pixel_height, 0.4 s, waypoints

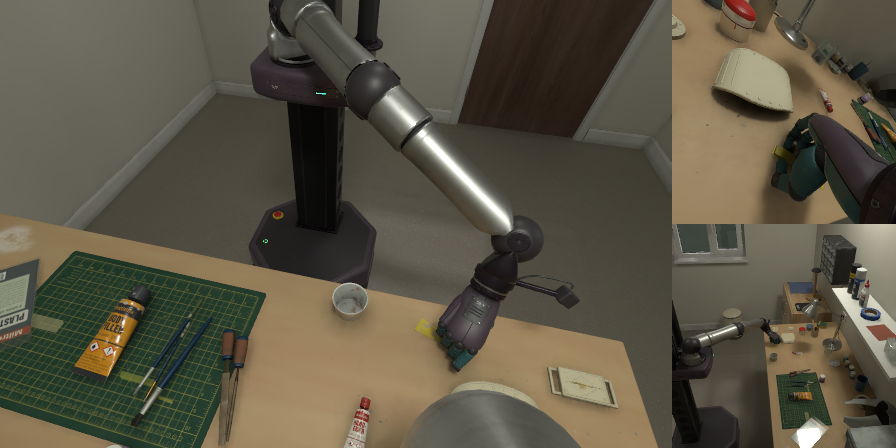R 240 636 268, 0 100 0, -61 0 -79, 8, tips 18 30 107, 18 63 108, 6 43 68, -10 40 60, -21 40 55. Camera 632, 1 73 68, 100 -1 0

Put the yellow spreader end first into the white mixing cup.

R461349003500500500492t501506498i501493498m500500496r500501497l500500498
